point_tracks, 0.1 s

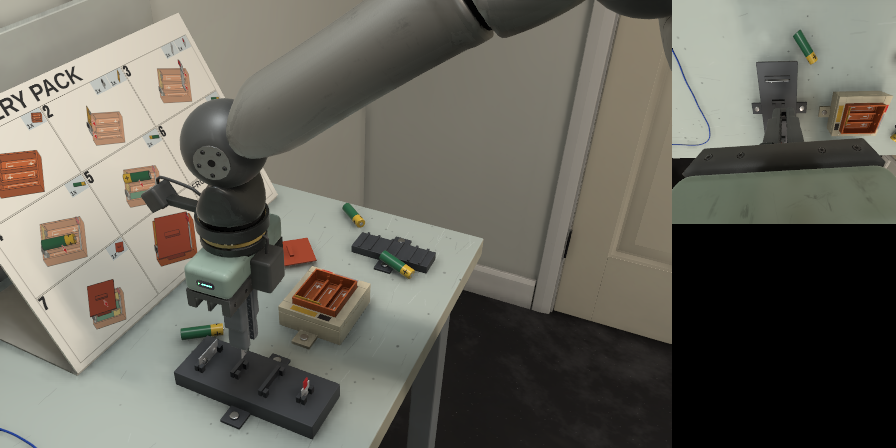R -97 113 746, 0 82 57, 38 -52 76, 7. Camera 1387, 0 -82 -57
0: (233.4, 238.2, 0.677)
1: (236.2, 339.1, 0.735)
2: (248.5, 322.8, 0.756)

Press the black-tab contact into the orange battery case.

0: (252.0, 221.9, 0.686)
1: (258.2, 321.1, 0.746)
2: (262.3, 308.4, 0.762)
